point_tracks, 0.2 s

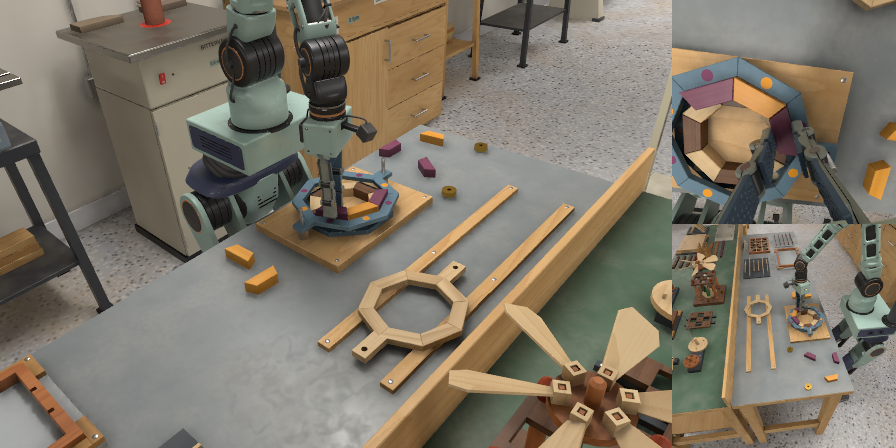R -6 -41 1097, 5 82 56, -34 54 -77, 23. Base. Camera 662, -5 -82 -56
0: (328.7, 145.2, 1.029)
1: (335.9, 196.0, 1.113)
2: (328.2, 207.5, 1.080)
base: (0.000, 0.000, 0.000)

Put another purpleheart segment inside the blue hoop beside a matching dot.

0: (328.9, 146.3, 1.031)
1: (335.1, 198.3, 1.110)
2: (329.4, 206.9, 1.086)
